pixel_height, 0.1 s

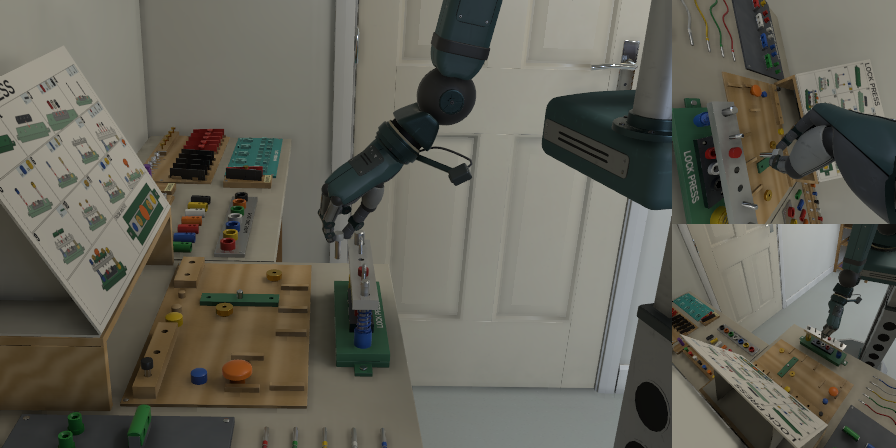R 15 408 989, -21 92 33, -86 -1 -51, 3, tips 15 34 124, 16 59 125, 6 45 63. Base. Camera 558, 1 37 93, 100 -3 0

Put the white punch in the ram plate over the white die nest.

R362233145500502499497t501511496i502488496m500500500 B500500500
